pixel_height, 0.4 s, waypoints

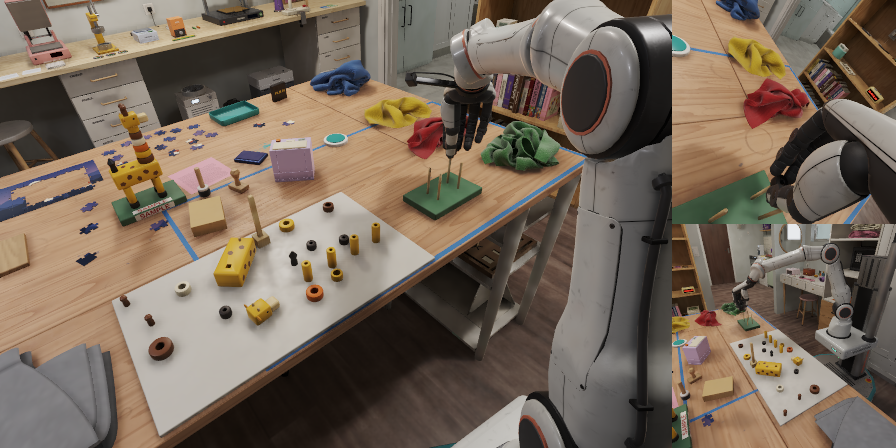R 243 457 847, 0 100 4, 25 -4 97, 12, tips 21 47 177, 30 80 178, 5 81 179, -18 74 173, -39 77 155. Base. Camera 586, -4 63 78, 100 7 0

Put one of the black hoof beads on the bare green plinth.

R448156096501499498488t500513497i499495499m501492497r500501500 B500500500
